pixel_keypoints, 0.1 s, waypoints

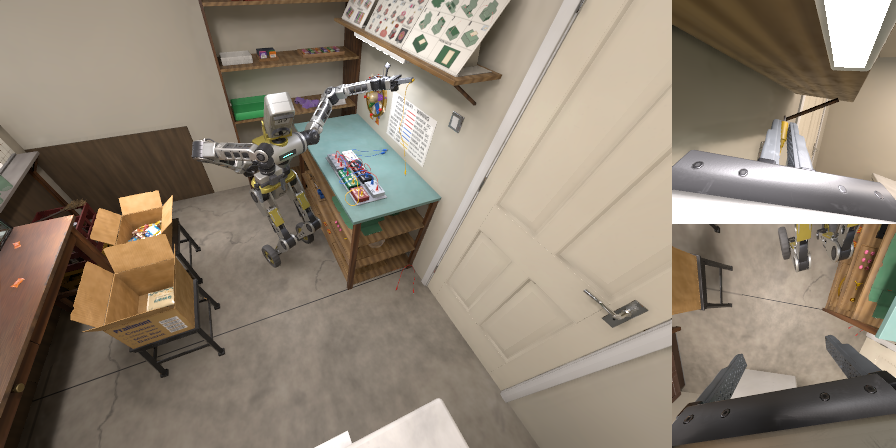R -286 -138 1170, -2 68 73, 71 -51 49, 110. L 396 -767 1384, 78 20 -59, -58 59 -56, 10. Base. Camera 1882, 2 -68 -73

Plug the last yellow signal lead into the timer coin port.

R432420500 L553287499573283501573282494
